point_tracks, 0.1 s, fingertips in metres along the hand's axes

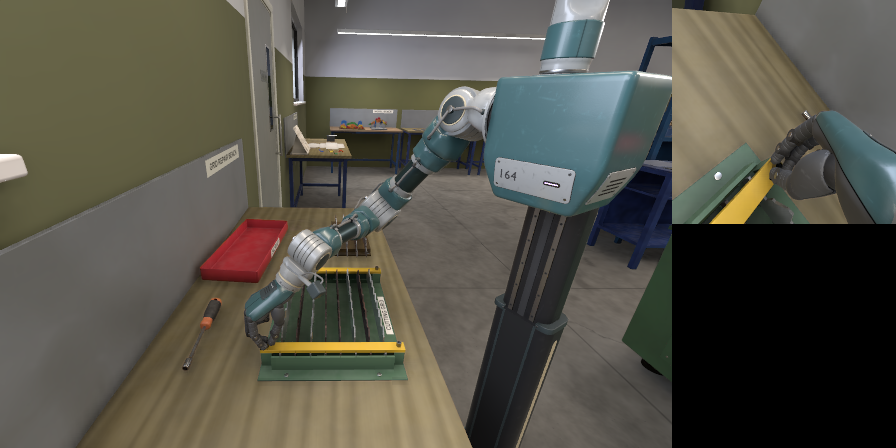R -151 255 674, -3 92 39, -93 12 -35, 0, tips 17 38 125, 23 55 125, 6 49 123, -10 40 61, -21 40 55. Base. Camera 553, 2 -93 -38
0: (262.2, 294.0, 0.627)
1: (270.5, 338.4, 0.678)
2: (261.2, 340.7, 0.671)
3 thumb: (0.017, 0.038, 0.125)
4 index: (0.023, 0.055, 0.125)
5 middle: (0.006, 0.049, 0.123)
6 ring: (-0.010, 0.040, 0.061)
7 little: (-0.021, 0.040, 0.055)
base: (0.000, 0.000, 0.000)

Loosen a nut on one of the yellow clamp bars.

0: (261.6, 294.0, 0.628)
1: (269.5, 338.3, 0.679)
2: (260.2, 340.8, 0.671)
3 thumb: (0.015, 0.052, 0.119)
4 index: (0.022, 0.048, 0.123)
5 middle: (0.006, 0.048, 0.123)
6 ring: (-0.010, 0.040, 0.059)
7 little: (-0.021, 0.039, 0.053)
